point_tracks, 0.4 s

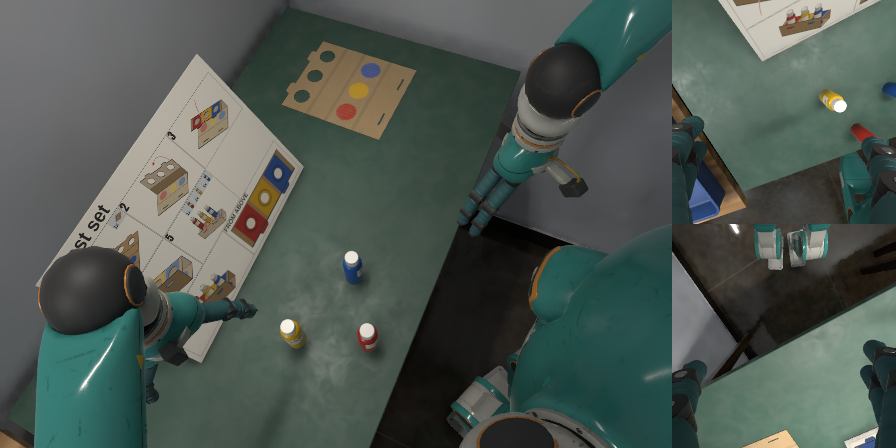R 248 -45 692, 8 42 90, -79 59 -20, 126, tips 0 -75 146, 12 74 147, -12 74 147. L -170 152 584, 8 42 90, 79 -59 20, 126, tips 0 75 145, 12 -74 147, -12 -74 147. Base. Camera 828, -8 -42 -90
0: (529.7, 145.3, 0.584)
1: (541.2, 164.0, 0.707)
2: (469.4, 221.7, 0.678)
3: (0.000, -0.075, 0.146)
4: (0.012, 0.074, 0.147)
5: (-0.012, 0.074, 0.147)
10: (154.7, 324.8, 0.475)
11: (245.5, 310.0, 0.599)
12: (144.7, 386.2, 0.569)
13: (0.000, 0.075, 0.145)
14: (0.012, -0.074, 0.147)
15: (-0.012, -0.074, 0.147)
base: (0.000, 0.000, 0.000)

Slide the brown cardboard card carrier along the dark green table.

0: (529.6, 145.4, 0.584)
1: (541.2, 164.0, 0.707)
2: (469.3, 221.8, 0.678)
10: (154.7, 325.0, 0.475)
11: (245.4, 310.1, 0.598)
12: (144.7, 386.3, 0.569)
base: (0.006, 0.037, -0.042)
